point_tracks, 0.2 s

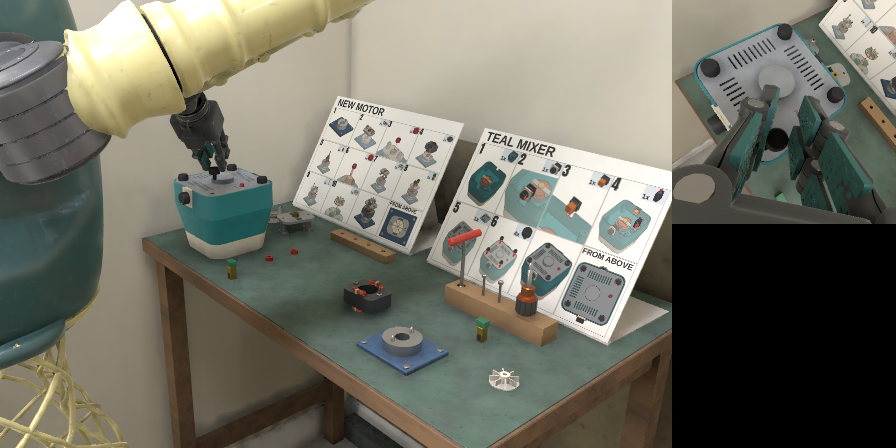R -240 -135 1371, 12 47 88, 98 7 -16, 21. Camera 1383, 0 -94 -35
0: (196.1, 118.5, 1.266)
1: (203.9, 154.4, 1.375)
2: (223.6, 155.4, 1.368)

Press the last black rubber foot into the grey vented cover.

0: (193.0, 126.9, 1.268)
1: (203.1, 162.3, 1.376)
2: (218.5, 163.1, 1.371)
